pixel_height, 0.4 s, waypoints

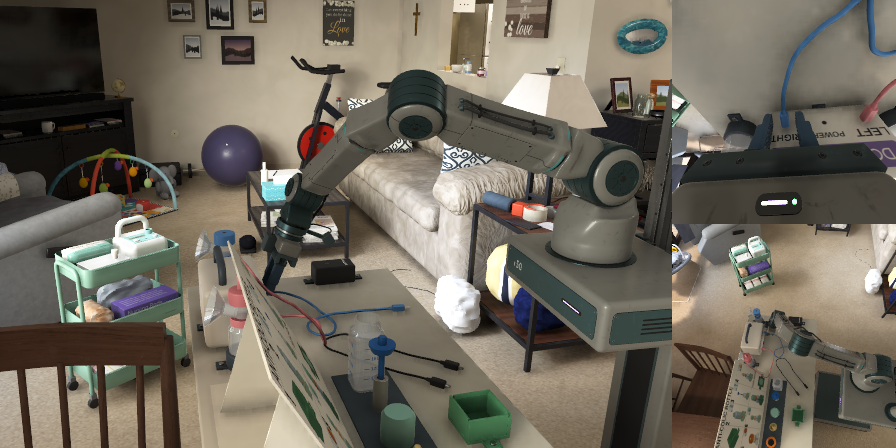R -143 546 1240, -37 93 -10, 26 0 -97, 32. Base. Camera 599, 0 31 95, 100 -1 0

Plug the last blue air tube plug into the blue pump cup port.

R288266099489541485500
